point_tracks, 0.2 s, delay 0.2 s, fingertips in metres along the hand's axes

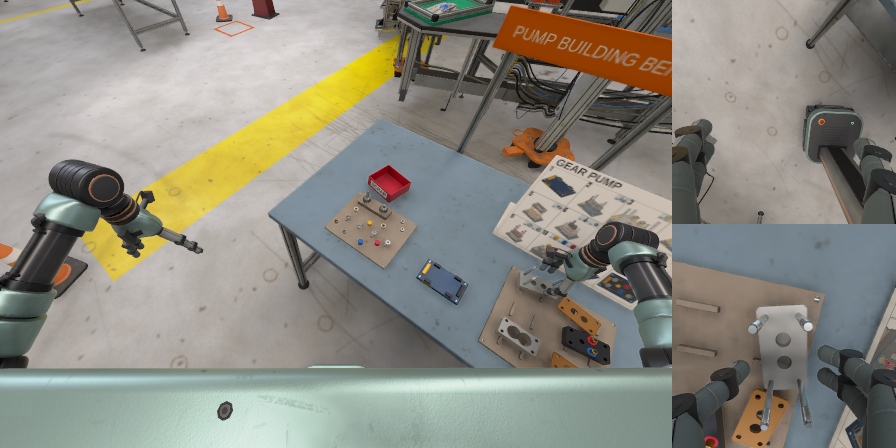R 631 166 743, -1 55 83, 42 -75 50, 63, tips 0 -41 145, 12 39 146, -12 39 146. L -418 62 618, 0 56 83, 100 0 0, 126, tips 0 75 145, 12 -74 147, -12 -74 147. Base. Head 0 56. Camera 777, 0 -56 -83
0: (580.8, 261.7, 0.643)
1: (547.6, 291.3, 0.723)
2: (547.4, 267.1, 0.764)
3 thumb: (0.000, -0.041, 0.145)
4 index: (0.012, 0.039, 0.146)
5 middle: (-0.012, 0.039, 0.146)
10: (133.0, 220.6, 0.518)
11: (195.2, 248.1, 0.618)
12: (136.0, 248.1, 0.618)
13 thumb: (0.000, 0.075, 0.145)
14 index: (0.012, -0.074, 0.147)
15 middle: (-0.012, -0.074, 0.147)
base: (0.000, 0.000, 0.000)
head: (-0.001, 0.981)

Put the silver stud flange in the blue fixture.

0: (568.7, 267.7, 0.676)
1: (538.3, 295.4, 0.755)
2: (538.6, 271.9, 0.797)
4 index: (0.012, 0.039, 0.147)
5 middle: (-0.012, 0.039, 0.147)
10: (133.0, 220.6, 0.518)
11: (195.3, 248.0, 0.618)
12: (136.1, 248.1, 0.618)
head: (0.002, 0.981)
